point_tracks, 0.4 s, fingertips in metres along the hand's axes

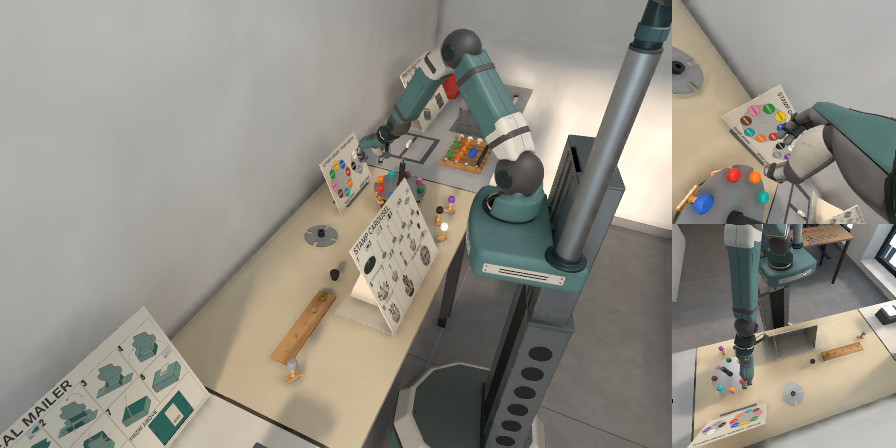R 129 -227 1769, 18 54 82, -86 -32 40, 42, tips 15 19 125, 24 76 125, 7 76 125. Base. Camera 1139, 1 -79 -61
0: (367.1, 136.0, 1.671)
1: (379.1, 161.5, 1.757)
2: (363.6, 156.8, 1.782)
3 thumb: (0.015, 0.019, 0.125)
4 index: (0.024, 0.076, 0.125)
5 middle: (0.007, 0.076, 0.125)
base: (0.000, 0.000, 0.000)

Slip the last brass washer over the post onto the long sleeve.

0: (362.4, 145.8, 1.666)
1: (369.5, 181.2, 1.703)
2: (358.1, 175.7, 1.748)
3 thumb: (0.015, 0.018, 0.125)
base: (0.000, 0.000, -0.001)
